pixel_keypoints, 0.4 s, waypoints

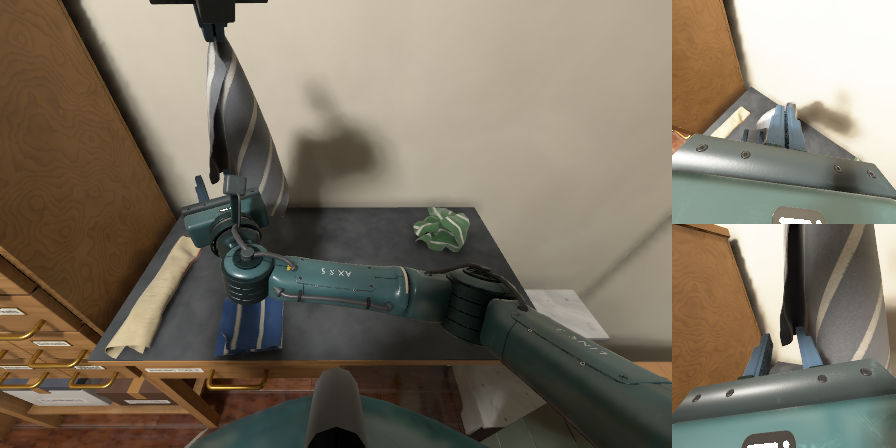R -209 -75 470, -47 -66 58, 88 -31 35, 34. L -154 -243 339, -34 -2 94, 91 -28 32, 2. Base. Head 0 42. Camera 1379, 0 -74 -67

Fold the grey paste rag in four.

R393491528360430525391419524 L364104500388207502365208498
